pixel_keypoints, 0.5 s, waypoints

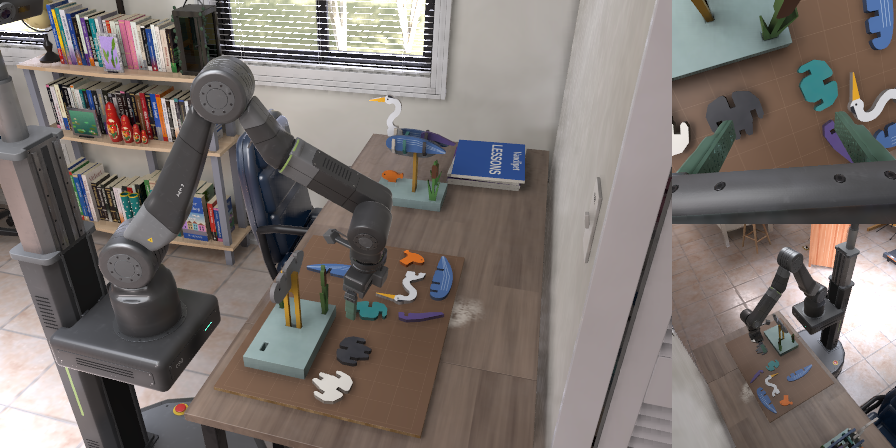R 59 157 1320, -2 66 75, 48 -65 59, 100. Base. Camera 952, -3 -85 -52

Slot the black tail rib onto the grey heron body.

R547616511510692486525638506
